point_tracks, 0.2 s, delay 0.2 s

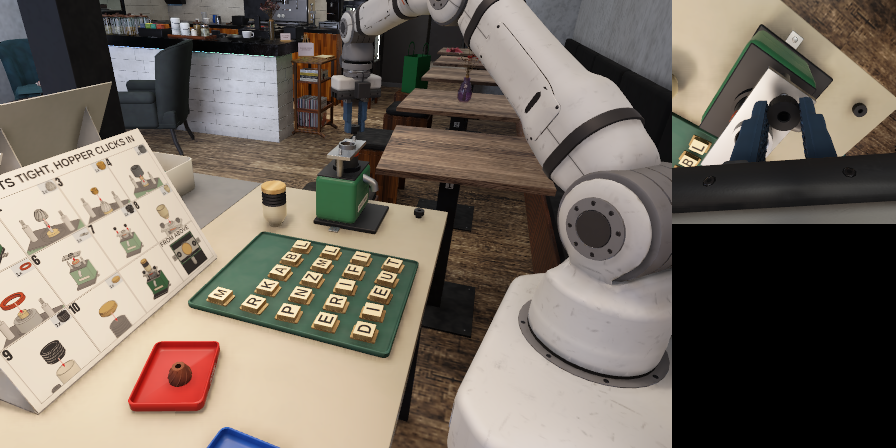R 46 -239 1076, -2 88 47, 92 -16 35, 25. Base. Camera 500, 2 -89 -46
0: (355.6, 75.2, 1.020)
1: (345.2, 126.8, 1.068)
2: (361.7, 125.3, 1.083)
base: (0.000, 0.000, 0.000)

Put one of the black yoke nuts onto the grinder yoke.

0: (355.3, 81.7, 1.026)
1: (347.0, 132.5, 1.076)
2: (359.5, 131.2, 1.088)
